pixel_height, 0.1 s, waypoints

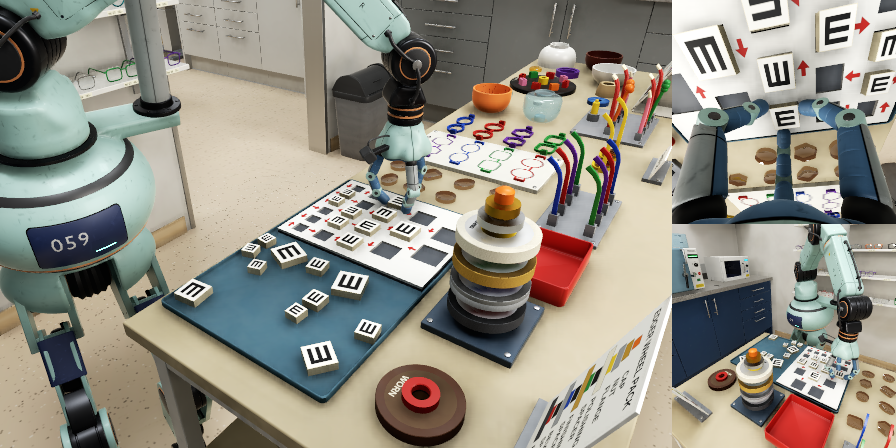R 109 457 826, 0 100 0, -24 0 97, 38, tips 0 -29 146, 24 14 146, -22 13 146. Base. Camera 485, -1 52 85, 100 2 0

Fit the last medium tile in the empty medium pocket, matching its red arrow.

R399197028500500500501t500501500i501500500m499500500 B500500500
